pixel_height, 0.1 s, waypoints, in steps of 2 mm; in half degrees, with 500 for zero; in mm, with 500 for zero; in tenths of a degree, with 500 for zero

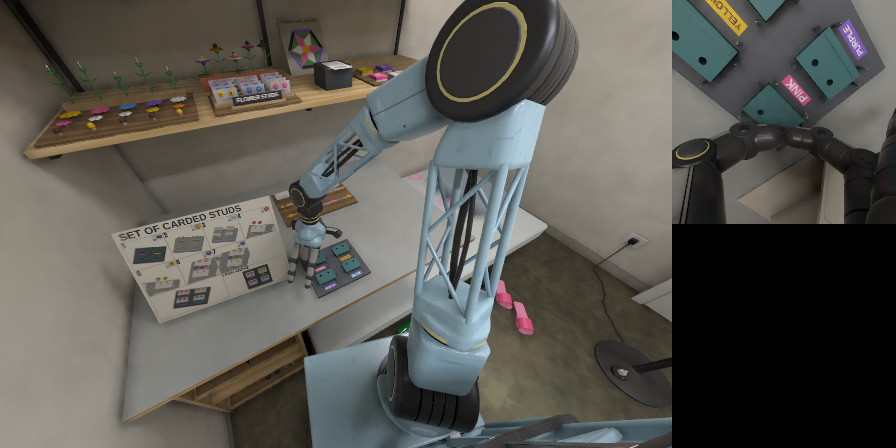R -84 666 472, -3 100 -9, -30 -9 -95, 0, tips 0 -14 158, 30 117 164, 0 10 160, -30 116 164. Base. Camera 1496, 0 72 69, 100 0 0

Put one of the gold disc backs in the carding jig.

R310254415500500500501t500500500i500503498m500498499r500500499 B501500500
